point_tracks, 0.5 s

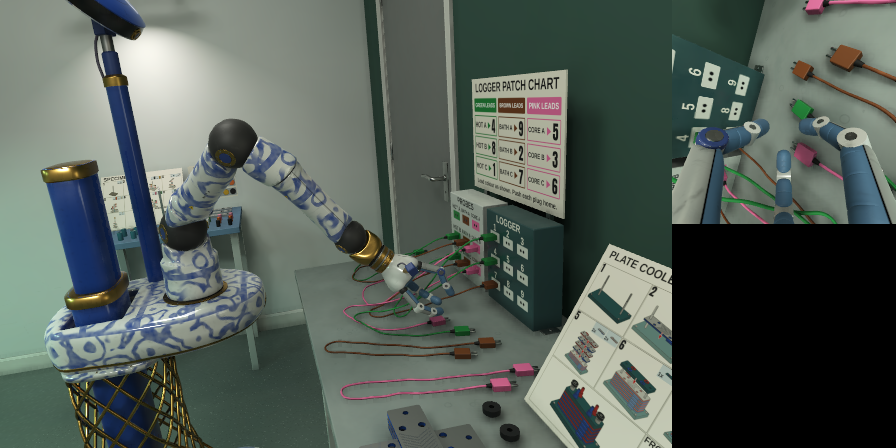R 237 172 1088, 82 57 5, -56 77 30, 39, tips 0 -28 146, 24 14 146, -24 14 146. Base. Camera 547, -10 -96 -26
0: (396.5, 269.3, 1.082)
1: (447.9, 289.6, 1.079)
2: (431.5, 308.7, 1.097)
3: (0.000, -0.028, 0.146)
4: (0.024, 0.014, 0.146)
5: (-0.024, 0.014, 0.146)
base: (0.000, 0.000, 0.000)

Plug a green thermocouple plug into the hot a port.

0: (396.5, 277.6, 1.070)
1: (448.5, 298.4, 1.066)
2: (432.1, 317.4, 1.084)
3: (0.000, -0.028, 0.147)
5: (-0.025, 0.014, 0.146)
